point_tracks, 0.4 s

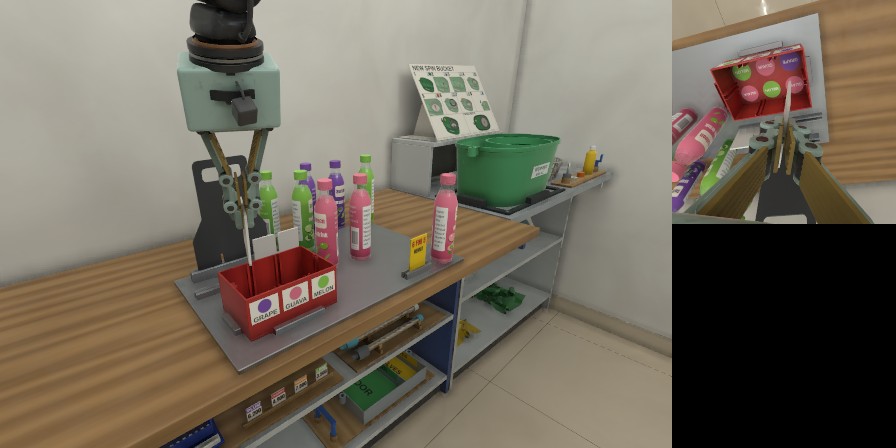R -155 -19 590, -8 78 62, -95 13 -28, 3. Camera 383, -3 -94 -35
0: (235.7, 146.1, 0.516)
1: (249.5, 211.0, 0.594)
2: (235.5, 212.6, 0.587)

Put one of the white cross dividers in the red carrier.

0: (257.0, 150.0, 0.507)
1: (261.3, 216.0, 0.583)
2: (249.4, 218.7, 0.572)
